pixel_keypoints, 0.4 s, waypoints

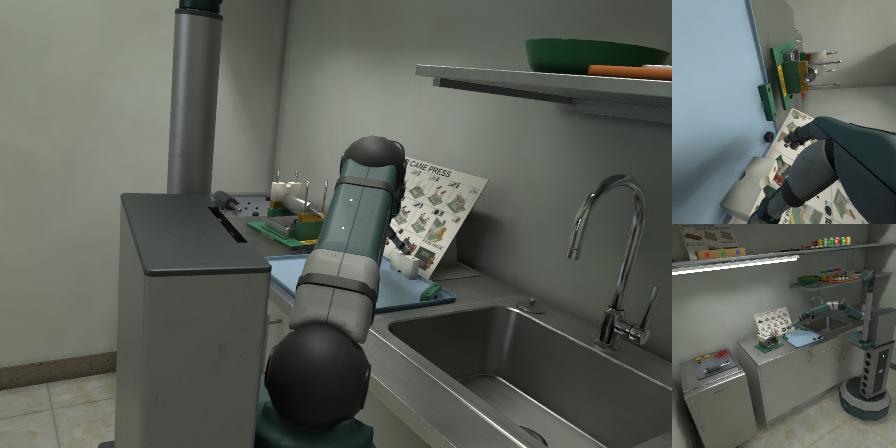R 139 47 1383, 47 71 53, -49 -29 82, 96, tips 15 -13 123, 21 106 124, 4 106 126. Base. Camera 1371, 12 -96 -25

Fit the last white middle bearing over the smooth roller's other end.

R537477502572538503544517502t500499499i500500500m500500500 B500500500
